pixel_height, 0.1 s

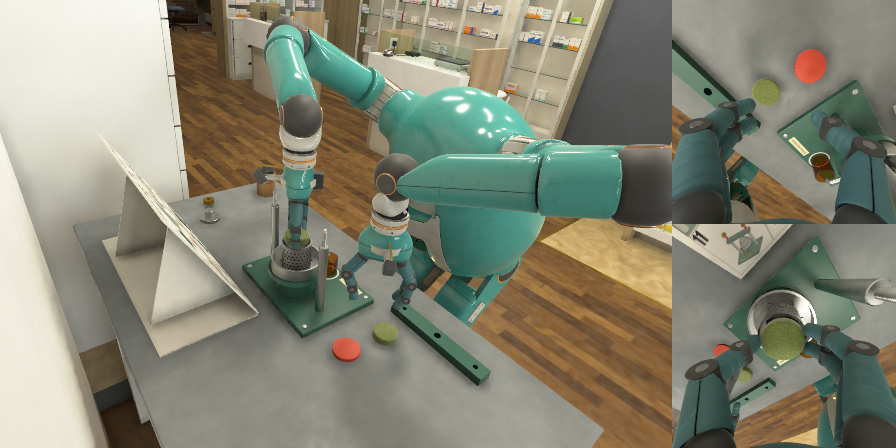R -43 443 689, 0 100 -1, -3 1 100, 46, tips 0 -34 145, 12 29 147, -12 29 147. L 111 487 567, -1 100 1, -100 -1 7, 61, tips 0 39 146, 12 -39 147, -12 -39 147. Base. Camera 590, 4 52 85, 100 -8 0

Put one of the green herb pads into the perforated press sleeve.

R297223161500501500508t500495500i500505500m500505500 L358316071499515500499t500501500i500502499m500502500
